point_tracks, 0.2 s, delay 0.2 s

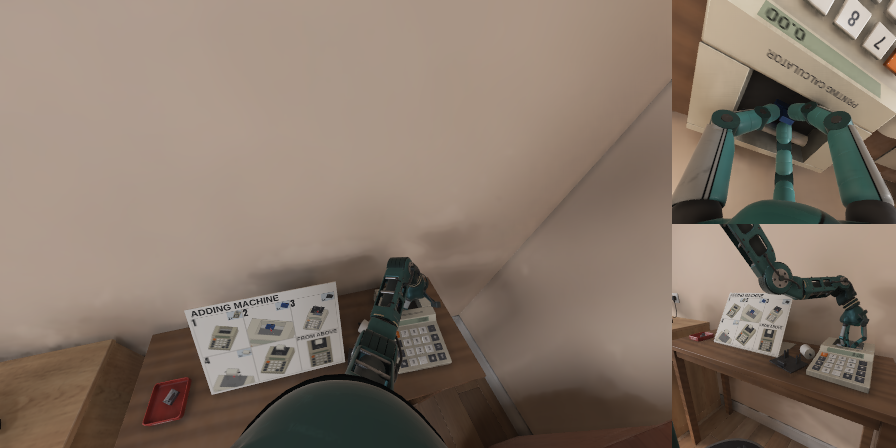R 257 288 843, -2 70 71, -99 10 -12, 13, tips 0 -15 151, 12 7 153, -13 7 152. Base. Head 3 45. Camera 858, 0 -71 -70
0: (411.8, 283.1, 0.757)
1: (407.5, 298.9, 0.845)
2: (399.3, 300.1, 0.841)
3: (0.000, -0.015, 0.151)
4: (0.012, 0.007, 0.153)
5: (-0.013, 0.007, 0.152)
base: (0.000, 0.000, 0.000)
head: (0.044, 0.779)

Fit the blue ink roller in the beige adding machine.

0: (411.7, 283.2, 0.758)
1: (408.2, 298.9, 0.845)
2: (398.5, 300.3, 0.841)
3: (0.000, -0.016, 0.151)
4: (0.016, 0.010, 0.152)
5: (-0.015, 0.009, 0.152)
